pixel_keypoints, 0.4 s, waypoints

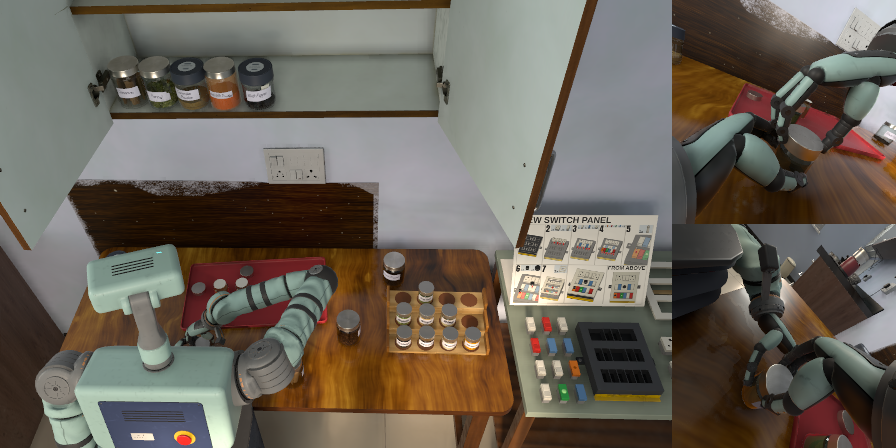R -401 360 1724, 5 69 72, -99 -3 11, 39, tips 13 12 104, 18 63 105, 3 64 105. L -403 380 1751, 93 6 37, 22 70 -68, 41, tips 12 -11 104, 17 -64 105, 3 -64 105. Base. Camera 2267, -4 -69 -73

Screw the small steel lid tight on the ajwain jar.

R357643502370684497362669507t502528493i499483496m501489497 L328685500369694503367675497t503472494i499520495m500509498 B500500500
